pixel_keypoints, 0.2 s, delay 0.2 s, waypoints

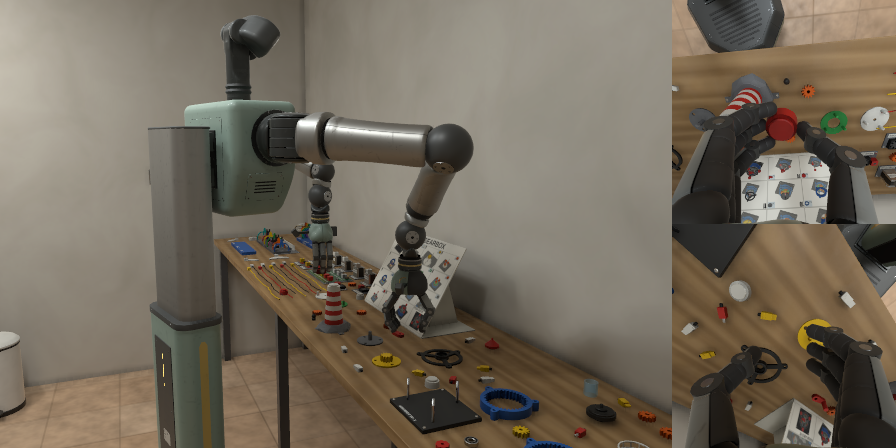R 186 258 1430, 0 99 15, -94 -5 33, 52, tips 0 -36 145, 23 34 146, 0 34 147, -23 34 147. L -50 139 1833, 0 99 15, -20 -15 97, 32, tips 0 23 145, 23 -17 146, 0 -27 148, -23 -17 145. Base. Camera 602, -1 -99 -15

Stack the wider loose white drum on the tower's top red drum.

R584594469600665471567661469t500499500i500500500m500500500r500500500 L490506479489559475491562483t500493498i500501499m500514496r500500500 B501500500
